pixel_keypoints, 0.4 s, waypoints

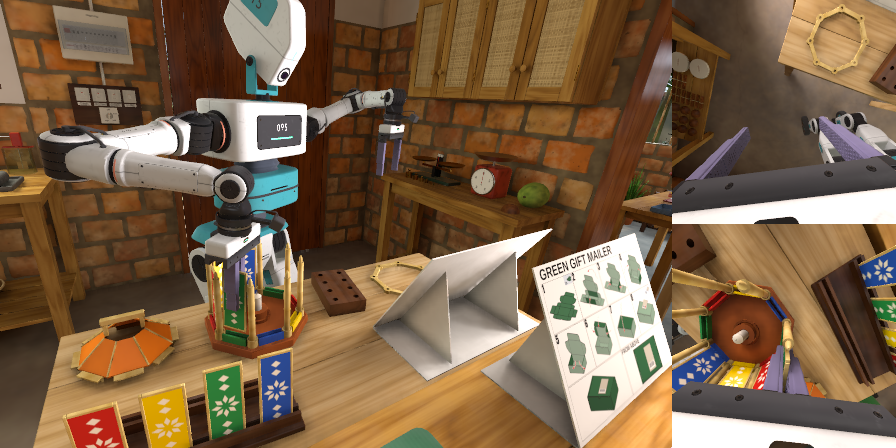R -215 167 707, -11 93 36, -26 32 -91, 4. L 197 -208 1274, -6 94 35, -53 27 -80, 128. Base. Camera 538, 6 -94 -35

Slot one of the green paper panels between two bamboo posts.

R399549508402620503396627511 L554370500 B499500500
